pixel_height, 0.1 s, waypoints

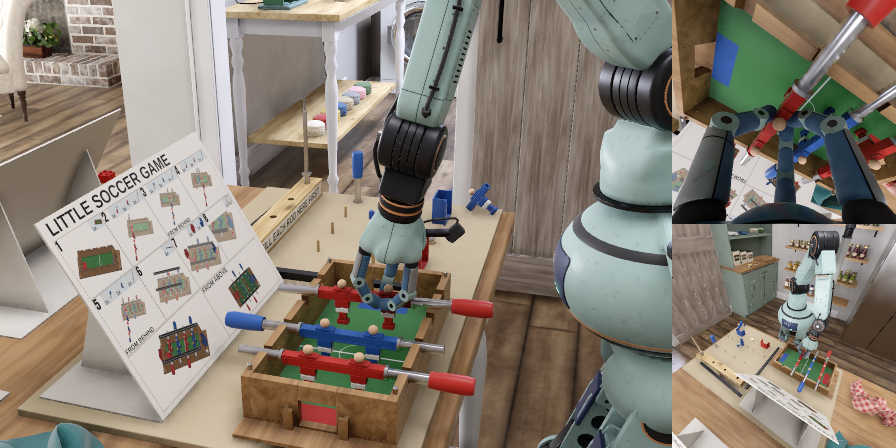R 57 557 1044, -14 97 17, -30 13 -95, 7, tips 0 -18 146, 6 6 143, -5 6 144. Base. Camera 661, -1 39 92, 100 2 0

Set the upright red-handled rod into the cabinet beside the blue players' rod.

R380305093501500502497t500520489i483487487m518486484 B499500500
